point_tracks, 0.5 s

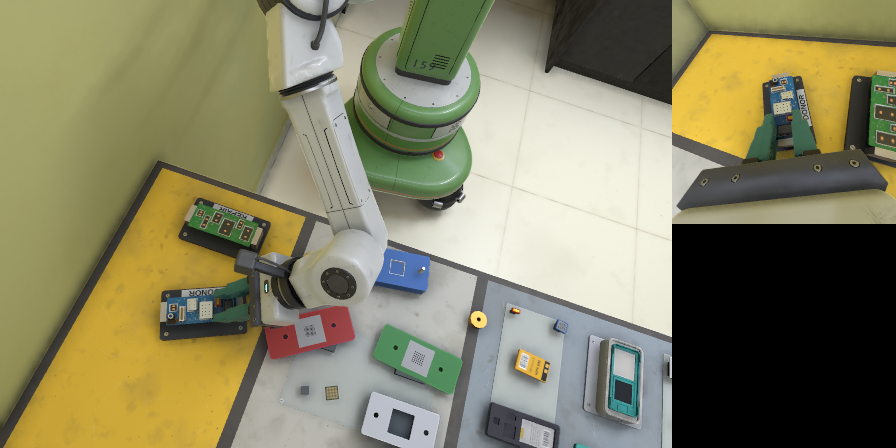R -166 123 677, -81 30 50, -10 -92 38, 25. Base. Camera 1591, 11 -39 -92
0: (284.9, 286.2, 0.616)
1: (225.0, 319.2, 0.668)
2: (224.7, 290.0, 0.685)
base: (0.000, 0.000, 0.000)

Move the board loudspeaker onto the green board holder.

0: (285.7, 286.1, 0.617)
1: (226.1, 321.7, 0.667)
2: (225.4, 288.5, 0.686)
